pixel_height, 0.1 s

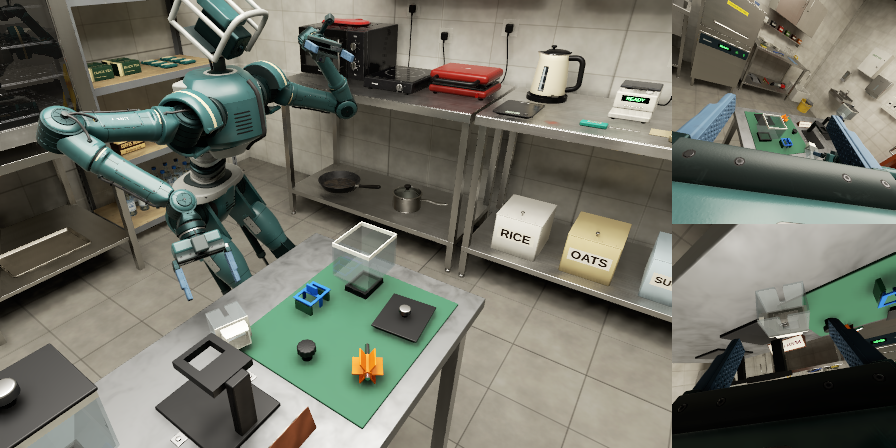R -294 639 814, 40 70 -59, 84 -1 54, 102. L -13 241 1410, 39 7 -92, -87 -30 -39, 110. Base. Camera 738, -1 51 86, 100 2 0

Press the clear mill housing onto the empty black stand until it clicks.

R212285099500500500500 L332053497 B500500500
